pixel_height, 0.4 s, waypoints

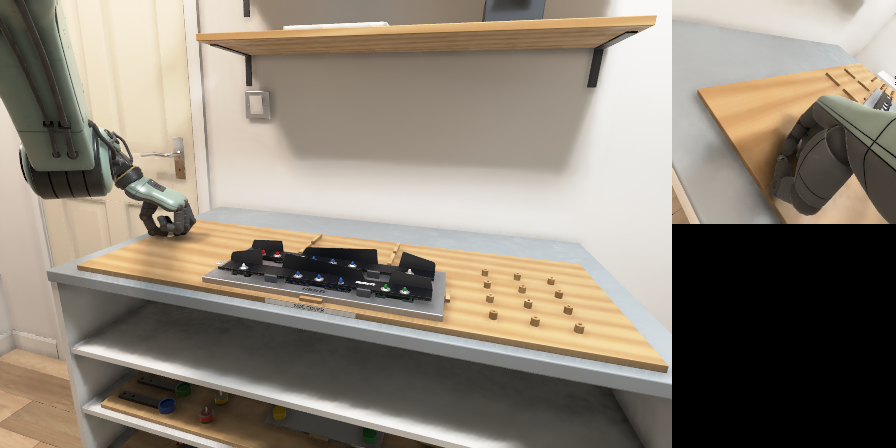R -407 302 914, -2 99 12, 98 0 17, 2, tips 22 40 129, 24 69 131, 8 53 88, -13 48 79. Base. Camera 312, 1 27 96, 100 -3 0

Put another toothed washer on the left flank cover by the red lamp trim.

R170230026500499500499t500501500i500498500m500500497r500500497 B500500501
